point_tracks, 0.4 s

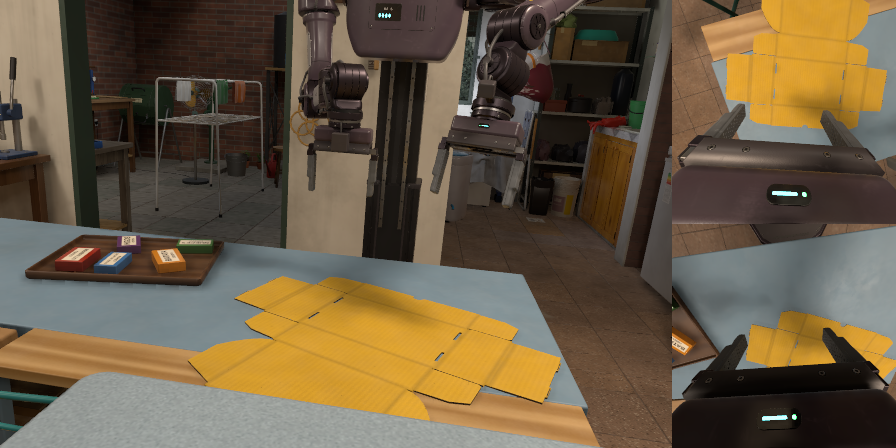R 10 -75 1058, -6 96 27, 98 11 -17, 110. L 221 -52 852, -27 96 -5, -85 -21 49, 110. Base. Camera 1200, 6 -96 -26
0: (343.4, 126.7, 1.026)
1: (308.8, 183.3, 1.069)
2: (371.4, 189.3, 1.047)
10: (488.2, 122.0, 0.858)
11: (432.3, 184.5, 0.884)
12: (509.4, 199.1, 0.820)
base: (0.000, 0.000, 0.000)

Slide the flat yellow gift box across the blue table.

0: (343.2, 126.5, 1.026)
1: (308.7, 183.2, 1.069)
2: (371.2, 189.2, 1.046)
10: (500.1, 119.5, 0.853)
11: (445.6, 184.2, 0.882)
12: (524.0, 196.9, 0.816)
